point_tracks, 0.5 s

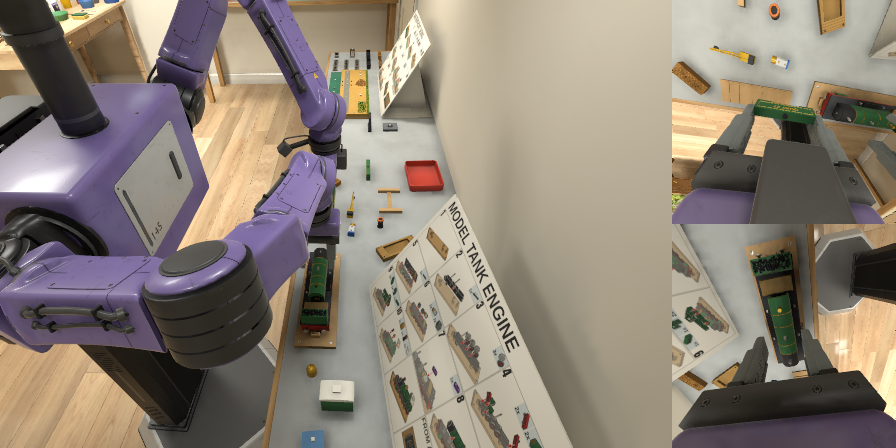R -38 74 770, 3 73 69, -100 -2 5, 48. L -19 -72 887, 3 74 68, -5 68 -73, 79. Base. Camera 701, -3 -72 -69
0: (312.6, 215.7, 0.688)
1: (332.9, 259.3, 0.768)
2: (300.1, 258.6, 0.772)
10: (324.4, 148.6, 0.806)
11: (325.3, 206.1, 0.851)
12: (328.2, 180.3, 0.924)
base: (0.000, 0.000, 0.000)

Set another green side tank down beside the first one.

0: (313.8, 232.4, 0.726)
1: (333.2, 272.0, 0.807)
2: (301.9, 271.3, 0.811)
10: (341.0, 122.4, 0.909)
11: (341.2, 173.7, 0.958)
12: (342.5, 154.6, 1.023)
